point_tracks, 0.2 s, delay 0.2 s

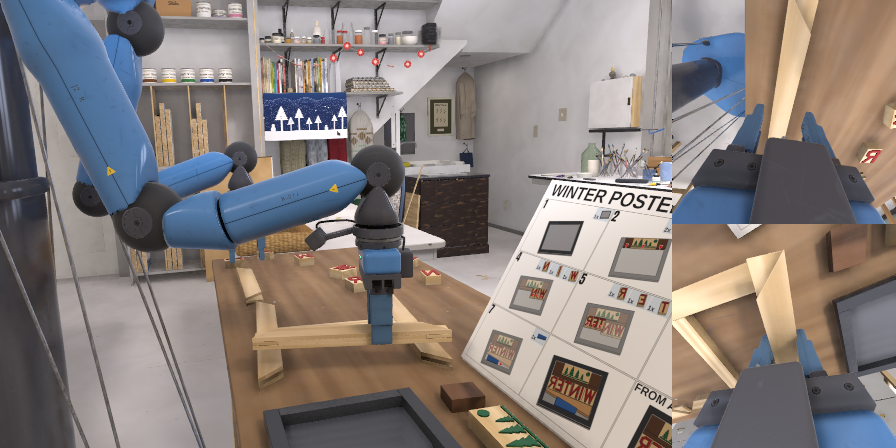R 62 150 750, 3 98 17, 4 17 -98, 35. L -205 73 1214, 4 99 16, 97 -8 24, 56. Base. Camera 339, -3 -99 -16
0: (377.4, 246.0, 0.729)
1: (376.5, 321.3, 0.777)
2: (381.1, 335.6, 0.722)
10: (242.6, 202.9, 1.194)
11: (262.4, 253.0, 1.223)
12: (229.4, 255.9, 1.204)
base: (0.000, 0.000, 0.000)

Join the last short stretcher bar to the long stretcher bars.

0: (387.9, 266.9, 0.695)
1: (387.3, 349.7, 0.725)
2: (391.1, 355.6, 0.705)
10: (242.5, 202.9, 1.194)
11: (262.3, 253.0, 1.223)
12: (229.3, 255.9, 1.205)
